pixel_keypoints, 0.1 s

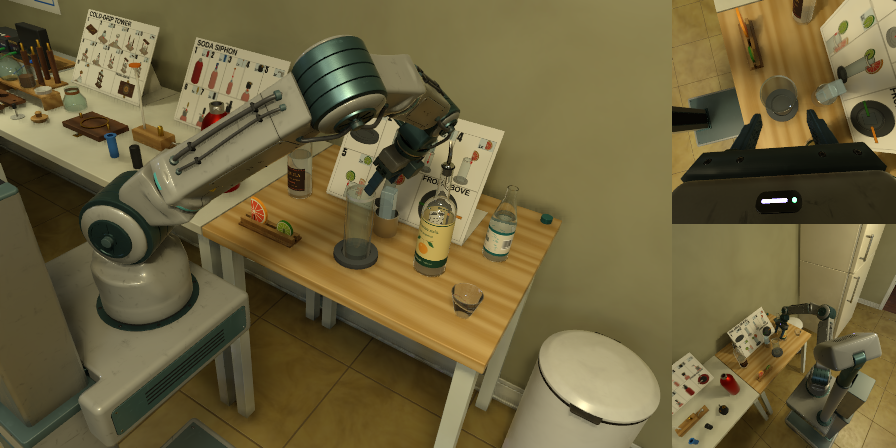R 98 -89 1100, -37 51 77, 70 -40 60, 64. Base. Camera 774, 4 -82 -57

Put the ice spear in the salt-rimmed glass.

R570362516537433510558413509 B500500500
